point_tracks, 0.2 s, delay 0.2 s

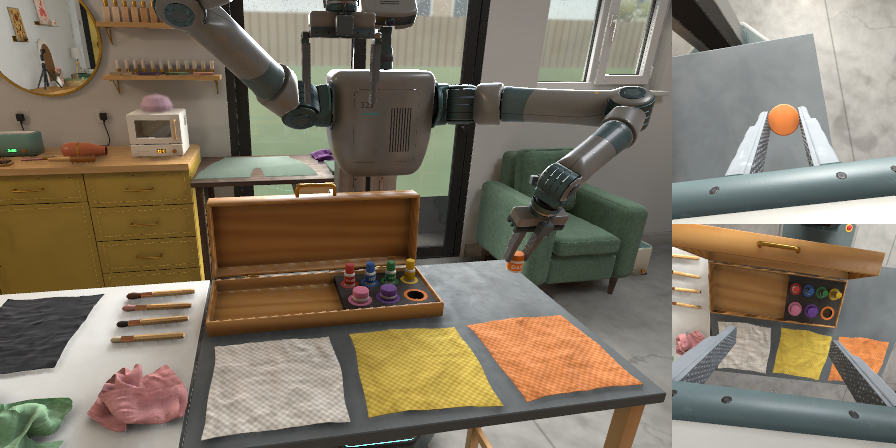R 9 -269 951, -1 93 36, 99 -5 15, 128. L 485 85 1198, -8 70 71, 99 -5 16, 39. Base. Camera 600, 1 -93 -36
0: (340.3, 36.1, 0.908)
1: (304.8, 97.2, 0.940)
2: (373.3, 97.0, 0.962)
10: (533.4, 223.6, 1.112)
11: (525.7, 254.0, 1.202)
12: (505.6, 255.3, 1.193)
base: (0.000, 0.000, 0.000)

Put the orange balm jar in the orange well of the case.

0: (340.2, 36.1, 0.908)
1: (304.8, 97.2, 0.940)
2: (373.2, 97.0, 0.962)
10: (528.4, 224.5, 1.106)
11: (519.7, 255.1, 1.195)
12: (502.2, 256.2, 1.187)
